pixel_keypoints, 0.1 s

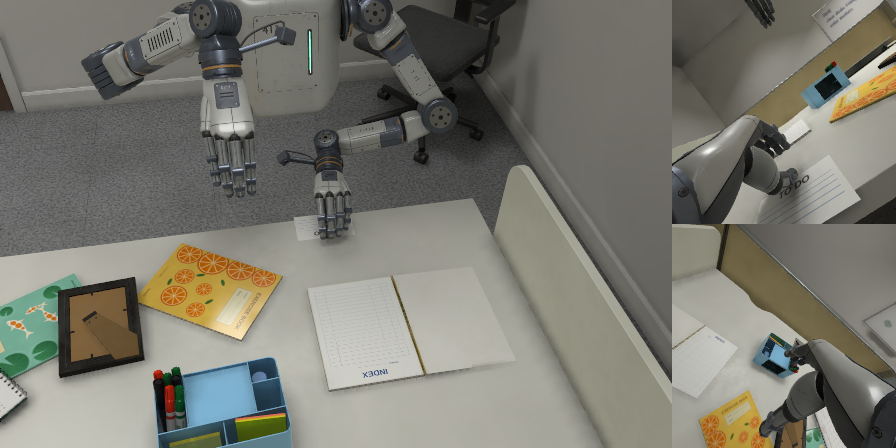R -146 -93 1036, -1 73 69, 19 68 -71, 96, tips 15 -12 123, 21 106 124, 4 106 125, -13 107 122, -28 104 102. L -23 18 1407, 3 100 1, -5 -1 100, 29, tips 15 -25 124, 21 -70 126, 4 -69 125, -12 -70 122, -28 -72 109. Camera 1760, 1 -73 -69

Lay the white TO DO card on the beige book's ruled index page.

R400314500 L487426504488509507489510501t500510501i500500500m500500500r500499500l500500500
